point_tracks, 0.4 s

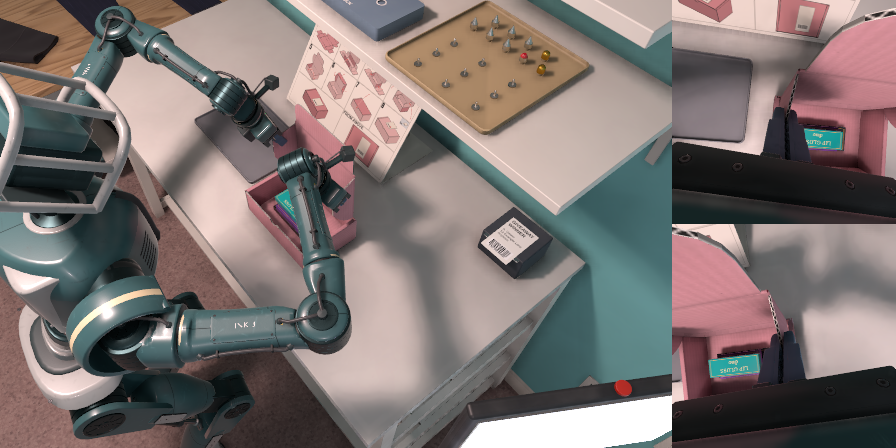R 6 -55 1239, 37 23 90, 67 60 -43, 2. L -131 -199 1339, 42 28 86, 54 69 -49, 2. Base. Camera 1965, 0 -58 -81
0: (315.9, 181.0, 1.131)
1: (334.5, 194.5, 1.244)
2: (341.4, 200.5, 1.235)
10: (251.2, 115.3, 1.235)
11: (281.5, 141.1, 1.333)
12: (276.9, 135.2, 1.344)
base: (0.000, 0.000, 0.000)

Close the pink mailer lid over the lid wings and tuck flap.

0: (328.0, 188.9, 1.120)
1: (338.7, 198.8, 1.238)
2: (346.7, 202.5, 1.232)
10: (246.4, 106.4, 1.252)
11: (278.0, 137.4, 1.340)
12: (276.1, 131.5, 1.351)
